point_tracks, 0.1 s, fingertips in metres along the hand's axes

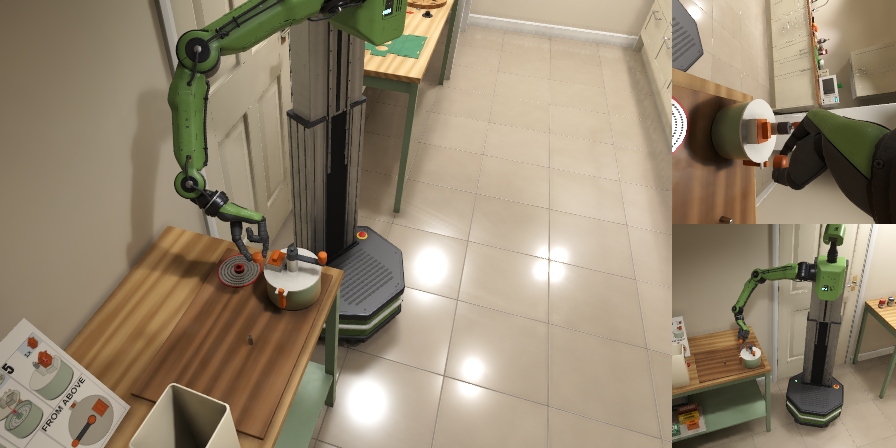R -189 72 1162, 23 97 10, 93 -25 25, 10, tips 15 30 124, 15 64 126, 6 45 63, -10 42 57. Base. Camera 1035, 2 -72 -69
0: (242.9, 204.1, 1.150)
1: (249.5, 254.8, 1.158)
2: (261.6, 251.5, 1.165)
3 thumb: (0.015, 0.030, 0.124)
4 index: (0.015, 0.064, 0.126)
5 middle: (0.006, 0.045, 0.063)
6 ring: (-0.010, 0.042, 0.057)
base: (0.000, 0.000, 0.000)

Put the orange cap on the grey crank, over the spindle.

0: (248.5, 197.3, 1.139)
1: (262.5, 246.6, 1.152)
2: (270.3, 243.4, 1.159)
3 thumb: (0.016, 0.037, 0.122)
4 index: (0.017, 0.056, 0.123)
5 middle: (0.006, 0.045, 0.064)
